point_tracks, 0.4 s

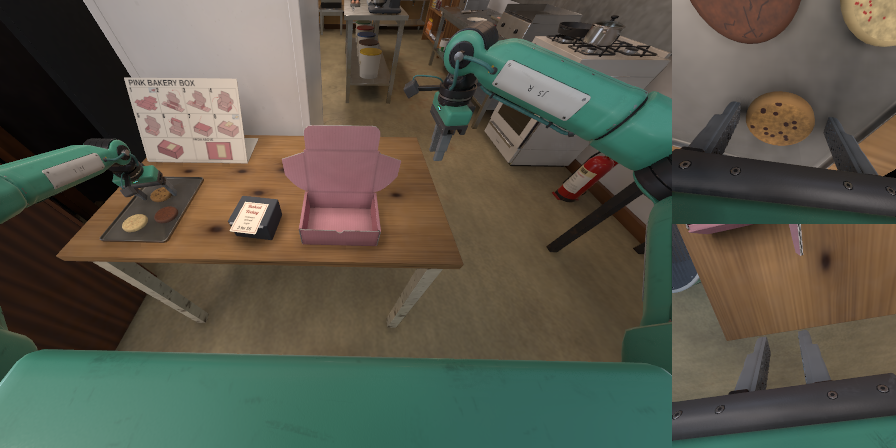R 254 -184 567, 6 63 77, 3 -78 63, 30. L -631 -107 797, -6 42 91, -97 18 -14, 88. Base. Camera 577, 0 -62 -78
0: (452.1, 100.0, 0.474)
1: (438.2, 155.9, 0.551)
2: (433.1, 144.6, 0.582)
10: (131.9, 171.9, 0.689)
11: (141.1, 195.4, 0.790)
12: (174.0, 190.7, 0.805)
base: (0.000, 0.000, 0.000)

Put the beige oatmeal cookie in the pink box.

0: (452.2, 100.0, 0.474)
1: (438.2, 155.9, 0.551)
2: (433.1, 144.6, 0.583)
10: (132.1, 172.0, 0.689)
11: (142.2, 195.4, 0.791)
12: (173.2, 190.9, 0.805)
